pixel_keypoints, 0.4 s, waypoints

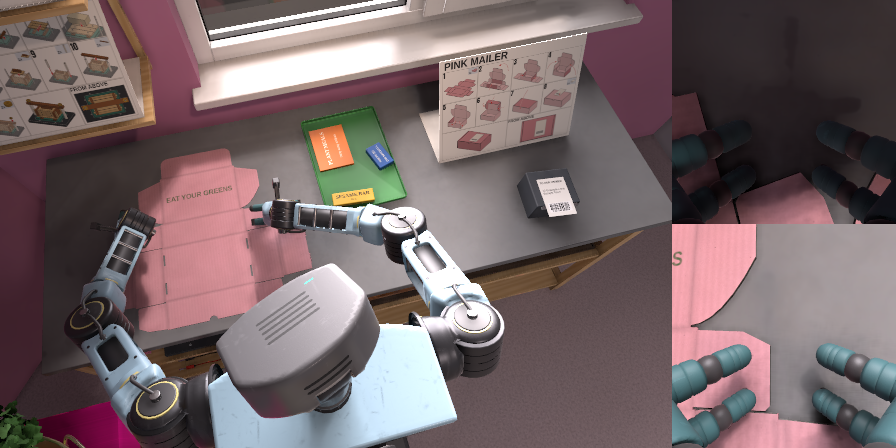R -175 -34 1298, -25 -5 97, 96 -13 24, 41, tips 19 -29 113, 19 29 113, -19 28 113, -19 -29 113. L -587 42 1266, -53 18 83, 8 -96 26, 41, tips 19 28 113, 19 -28 113, -19 -28 112, -19 28 113. Base. Camera 1956, -1 -42 -91

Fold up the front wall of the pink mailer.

R445484500427484499451481501t500500500i500500500m500501501r500499500 L298513500294509499289537501t500500500i500500500m500498502r500500500 B499499500
